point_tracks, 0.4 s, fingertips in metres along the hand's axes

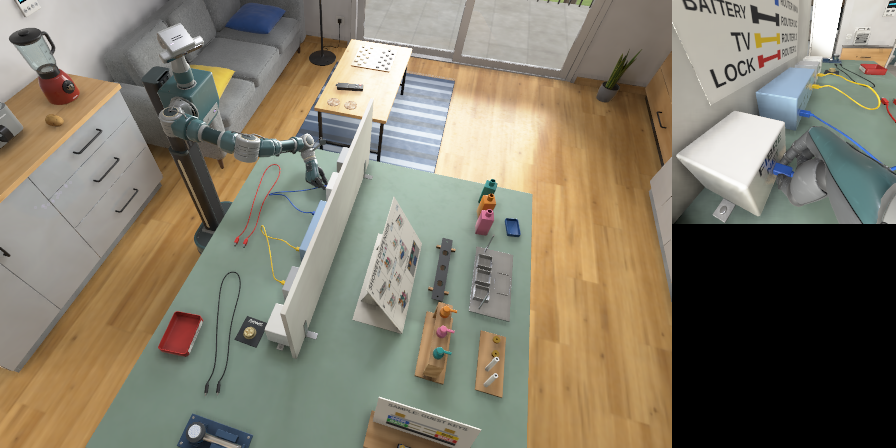R -44 -179 1876, 60 60 53, -23 76 -60, 0, tips 11 39 122, 15 62 126, 6 45 63, -10 43 56, -22 42 51. Base. Camera 2289, -1 -60 -80
0: (309.6, 167.6, 1.813)
1: (326.2, 183.4, 1.883)
2: (325.2, 186.4, 1.870)
3 thumb: (0.011, 0.039, 0.122)
4 index: (0.015, 0.062, 0.126)
5 middle: (0.006, 0.045, 0.063)
6 ring: (-0.010, 0.043, 0.056)
7 little: (-0.022, 0.042, 0.051)
base: (0.000, 0.000, 0.000)

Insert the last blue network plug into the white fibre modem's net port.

0: (309.5, 167.8, 1.813)
1: (326.4, 183.2, 1.883)
2: (325.3, 186.5, 1.870)
3 thumb: (0.012, 0.038, 0.122)
4 index: (0.015, 0.064, 0.126)
7 little: (-0.021, 0.042, 0.051)
base: (0.001, 0.000, 0.002)
